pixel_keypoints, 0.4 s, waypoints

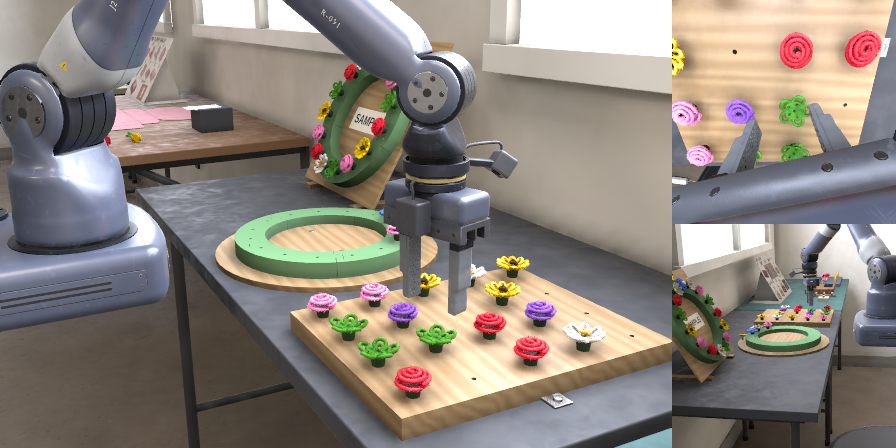R 108 76 816, 2 96 29, 65 20 -73, 56. Base. Camera 396, -2 -96 -29

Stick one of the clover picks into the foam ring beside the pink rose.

R601462483574607485626637483 B500500500
